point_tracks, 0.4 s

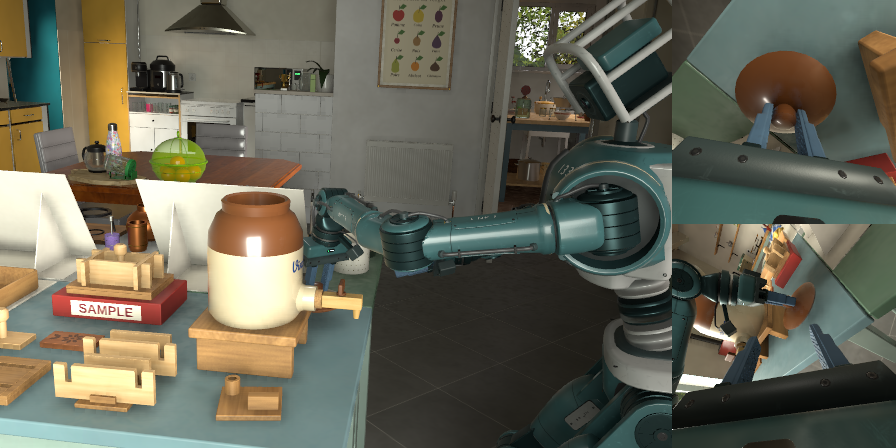R 144 91 1410, -97 23 -7, 6 51 86, 65. L -43 139 1405, -18 88 44, -83 11 -55, 29. Camera 569, 4 -97 -25
0: (451.3, 251.2, 1.418)
1: (400.2, 254.9, 1.374)
2: (399.3, 272.2, 1.447)
10: (325.1, 238.6, 1.353)
11: (306.3, 287.3, 1.392)
12: (325.0, 283.8, 1.419)

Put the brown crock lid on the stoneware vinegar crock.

0: (451.4, 251.3, 1.418)
1: (400.4, 255.1, 1.374)
2: (399.4, 272.3, 1.446)
10: (329.8, 189.2, 1.318)
11: (315.5, 240.5, 1.361)
12: (322.3, 238.9, 1.374)
